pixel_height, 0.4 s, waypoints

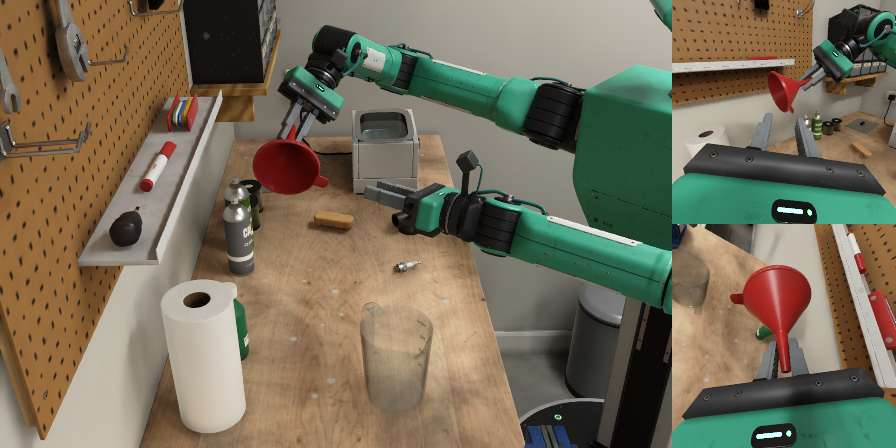R -98 541 1221, -43 58 -70, -75 -66 -9, 17. L 53 565 1060, -86 -5 51, 48 24 84, 34. Camera 906, -1 51 86, 100 3 0

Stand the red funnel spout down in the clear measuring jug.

R302117401472516489484 L367164373520478515500
